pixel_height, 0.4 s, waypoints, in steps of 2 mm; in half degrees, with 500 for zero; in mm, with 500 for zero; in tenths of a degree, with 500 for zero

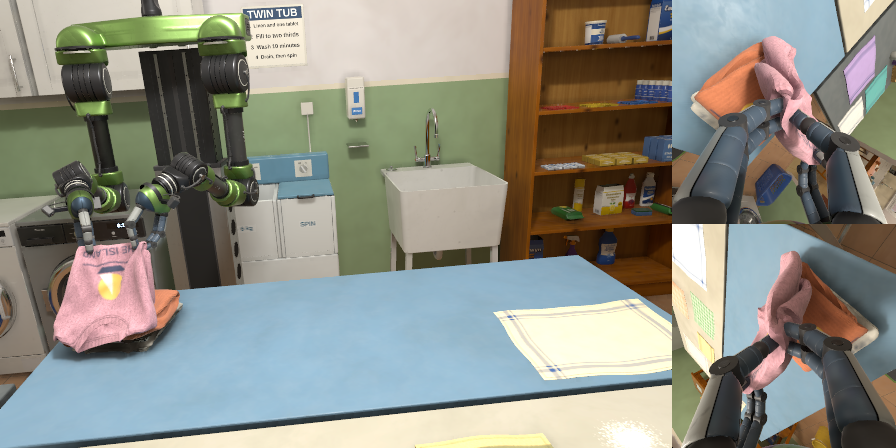R -633 386 1105, 24 84 -49, -50 54 68, 2, tips 0 -12 146, 12 7 147, -12 7 146. L -501 380 1100, -26 84 -47, -54 -53 -65, 1, tips 0 13 146, 12 -6 148, -12 -6 147. Base. Camera 1458, -2 31 95, 100 6 0

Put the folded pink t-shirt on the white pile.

R106268497507498504498t500529484i500477488m500480490 L155265498506503497499t500471483i500525486m500522488 B500500500
